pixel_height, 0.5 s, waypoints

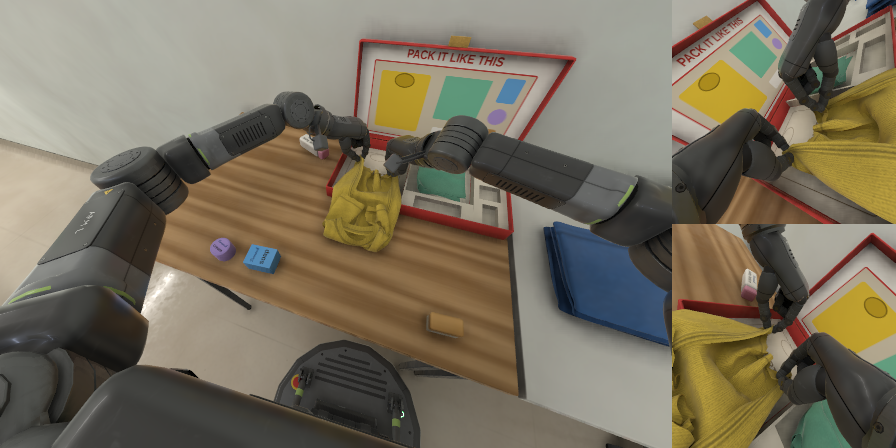R 129 418 434, -6 99 16, -33 -17 93, 0, tips 11 45 121, 17 52 123, 7 45 63, -10 43 56, -22 42 51. L 49 416 499, 25 96 9, -90 27 -33, 0, tips 16 -41 123, 16 -56 125, 7 -45 63, -10 -43 56, -22 -42 51. Base. Camera 454, -3 83 55, 100 4 0

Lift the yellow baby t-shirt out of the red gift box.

R389166039507484503500t508522489i504478488m500500500r500500500l501499501 L361153039501500497500t503475488i505527486m500500500r500500500l500500500
